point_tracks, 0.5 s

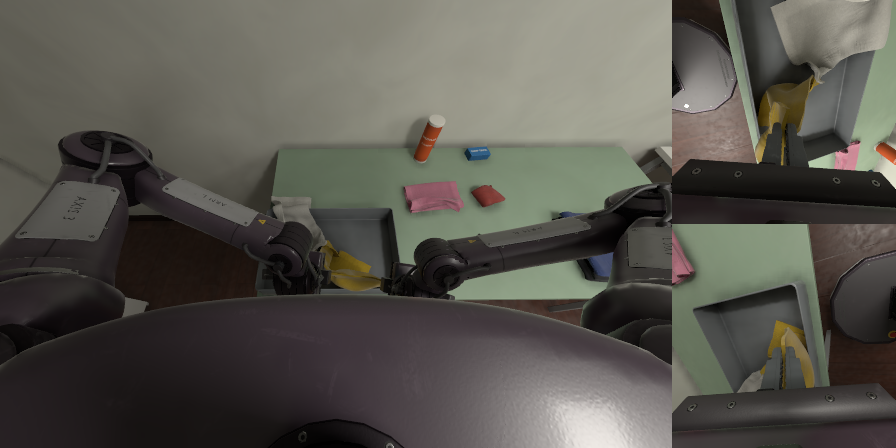R 150 160 622, -3 12 99, -14 98 -12, 4. L -43 135 627, 16 14 98, 13 -98 12, 5. Base. Head 0 62. Camera 851, 0 -47 -88
0: (403.5, 287.8, 0.503)
1: (389.4, 276.2, 0.623)
2: (388.4, 284.9, 0.620)
10: (307.6, 274.6, 0.510)
11: (320.3, 266.5, 0.629)
12: (319.0, 275.6, 0.626)
base: (0.000, 0.000, 0.000)
head: (0.001, 1.082)

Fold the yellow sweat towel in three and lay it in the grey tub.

0: (394.5, 307.4, 0.545)
1: (383.8, 287.2, 0.665)
2: (382.8, 295.9, 0.665)
10: (306.5, 295.2, 0.550)
11: (318.6, 278.9, 0.668)
12: (317.9, 285.5, 0.668)
